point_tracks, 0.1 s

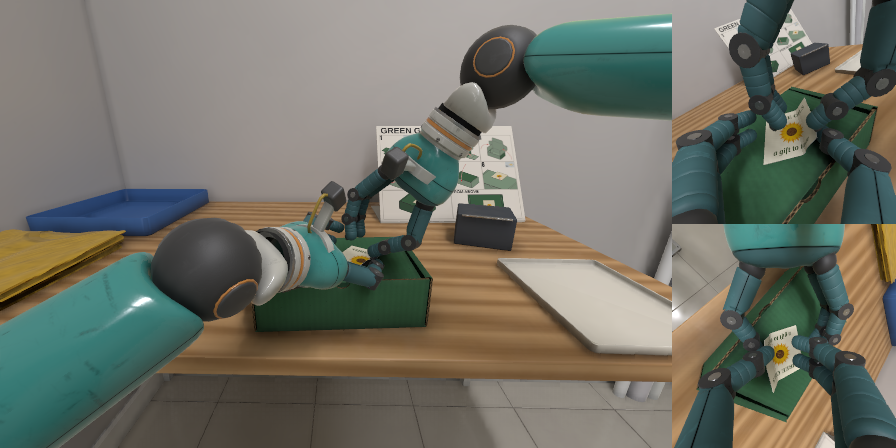R 42 19 400, -50 72 47, -64 -68 36, 19, tips 0 -19 146, 12 17 147, -12 17 147. L 23 35 417, 48 2 87, 74 53 -42, 61, tips 0 40 146, 12 -38 147, -12 -38 147. Base. Head 0 18. Camera 261, 0 -95 -31
0: (423.5, 164.0, 0.343)
1: (376.0, 247.0, 0.393)
2: (356.5, 227.0, 0.407)
3: (0.000, -0.019, 0.146)
4: (0.012, 0.017, 0.147)
5: (-0.012, 0.017, 0.147)
10: (302.0, 254.8, 0.312)
11: (374.4, 265.2, 0.400)
12: (330.7, 232.4, 0.434)
13: (0.000, 0.040, 0.146)
14: (0.012, -0.038, 0.147)
15: (-0.012, -0.038, 0.147)
base: (0.000, 0.000, 0.000)
head: (-0.001, 0.315)

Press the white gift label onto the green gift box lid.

0: (425.6, 162.6, 0.342)
1: (377.8, 246.2, 0.392)
2: (357.9, 225.7, 0.406)
3: (0.000, -0.020, 0.146)
10: (301.6, 255.3, 0.315)
11: (372.7, 265.9, 0.404)
12: (329.2, 232.9, 0.437)
14: (0.012, -0.038, 0.146)
15: (-0.012, -0.039, 0.146)
